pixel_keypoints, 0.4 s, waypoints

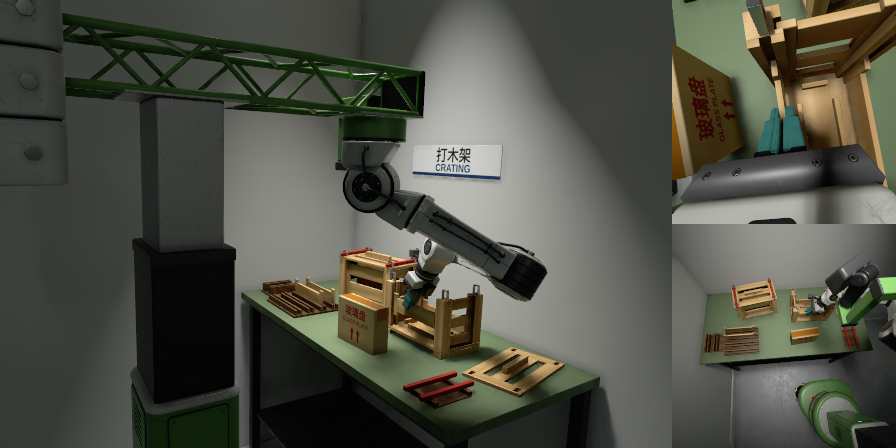R 224 246 1487, -30 78 55, 85 -5 53, 7. Base. Camera 1355, 3 -99 -14

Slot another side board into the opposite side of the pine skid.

R586593503569635504573634501 B500500500
